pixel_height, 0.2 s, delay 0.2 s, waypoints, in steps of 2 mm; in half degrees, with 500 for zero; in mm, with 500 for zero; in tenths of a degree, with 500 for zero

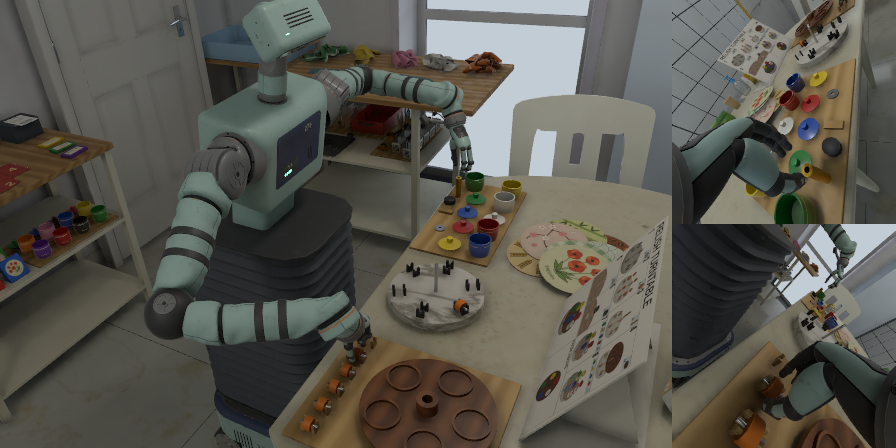R -14 852 866, 1 100 0, 48 -1 88, 21, tips 13 16 104, 13 63 106, 6 36 62. L 306 777 1512, 0 100 0, -39 0 92, 32, tips 13 -18 104, 20 -62 105, 5 -62 105. Base. Camera 1637, -4 53 85, 100 7 0

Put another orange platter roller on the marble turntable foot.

R357352388500500500501t500500500m500500500 L459165430500500500499t500500500i501500500m500500500 B501499500
